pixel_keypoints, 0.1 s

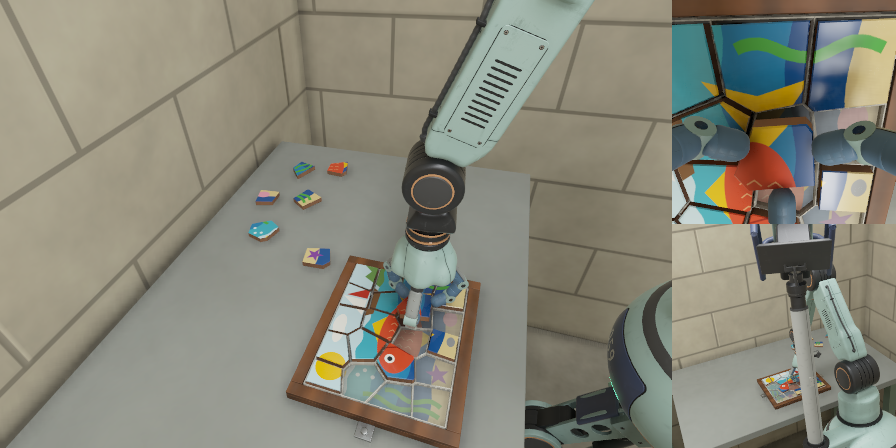R 132 132 675, 5 76 64, 63 48 -62, 40, tips 0 -32 133, 24 14 133, -23 12 133. Base. Camera 580, -5 -77 -64

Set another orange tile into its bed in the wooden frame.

R588547505570616496592640513t500508497i494492496m503497499 B500500500
